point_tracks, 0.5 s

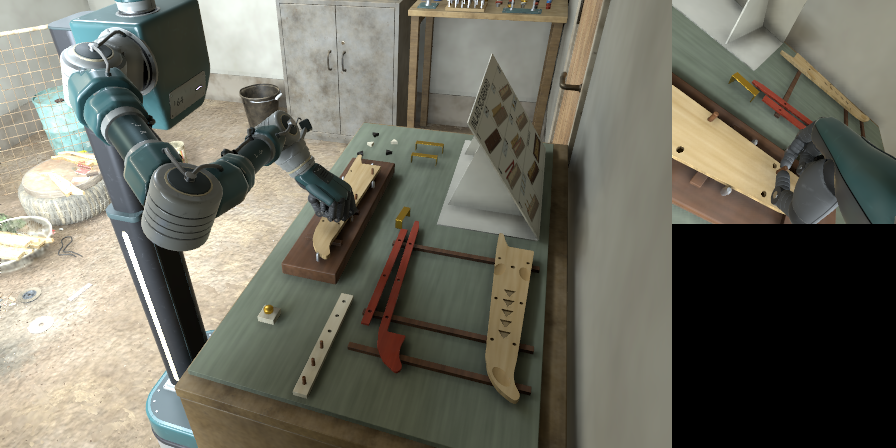R -3 -6 1084, 5 81 59, 94 16 -29, 0, tips 18 37 106, 19 54 108, 7 44 66, -10 42 59, -22 40 54. Base. Camera 700, -4 -81 -59
0: (330.7, 170.6, 1.013)
1: (329.1, 219.4, 1.087)
2: (338.1, 220.9, 1.081)
3: (0.018, 0.037, 0.106)
4: (0.019, 0.054, 0.108)
5: (0.007, 0.044, 0.066)
6: (-0.010, 0.042, 0.059)
7: (-0.022, 0.040, 0.054)
base: (0.000, 0.000, 0.000)

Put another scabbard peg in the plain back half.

0: (336.3, 173.3, 1.017)
1: (334.2, 221.6, 1.091)
2: (343.2, 223.2, 1.085)
3: (0.018, 0.039, 0.106)
4: (0.019, 0.052, 0.107)
5: (0.007, 0.044, 0.067)
6: (-0.010, 0.041, 0.060)
